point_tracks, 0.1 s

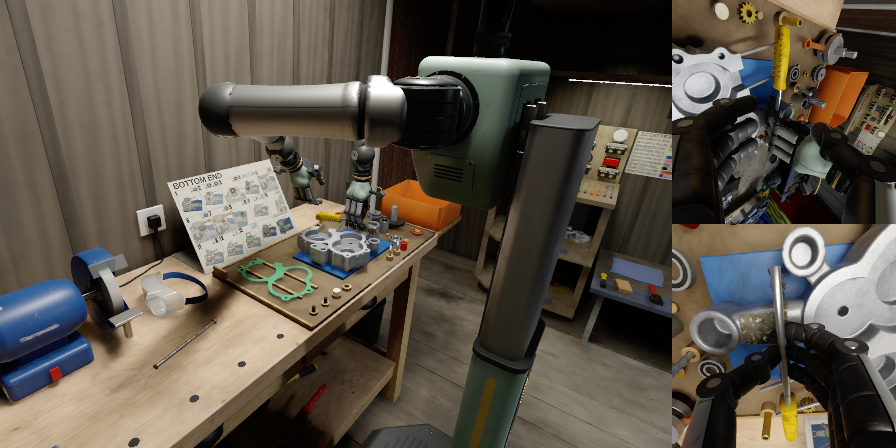R 78 -12 1312, -4 92 40, -60 30 -74, 1, tips 0 -11 143, 23 8 146, 0 8 146, -23 8 146. L -62 -108 1227, 40 44 80, 35 -88 31, 49, tips 0 35 145, 23 -33 147, 0 -33 147, -23 -33 147. Base. Camera 632, 4 -91 -40
0: (359.8, 186.5, 1.264)
1: (359.2, 218.6, 1.320)
2: (355.8, 220.4, 1.305)
3: (0.000, -0.011, 0.143)
4: (0.023, 0.008, 0.146)
5: (0.000, 0.008, 0.146)
6: (-0.023, 0.008, 0.146)
10: (298.3, 169.3, 1.131)
11: (319.9, 180.7, 1.238)
12: (311.9, 199.0, 1.217)
13: (0.000, 0.035, 0.145)
14: (0.023, -0.033, 0.147)
15: (0.000, -0.033, 0.147)
16: (-0.023, -0.033, 0.147)
base: (0.000, 0.000, 0.000)

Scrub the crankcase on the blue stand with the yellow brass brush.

0: (362.5, 188.2, 1.261)
1: (361.8, 220.3, 1.316)
2: (358.5, 222.1, 1.301)
3: (0.000, 0.017, 0.127)
4: (0.023, -0.009, 0.138)
5: (0.000, -0.008, 0.139)
6: (-0.023, -0.009, 0.138)
10: (298.5, 169.2, 1.131)
11: (320.1, 180.6, 1.238)
12: (312.0, 199.1, 1.216)
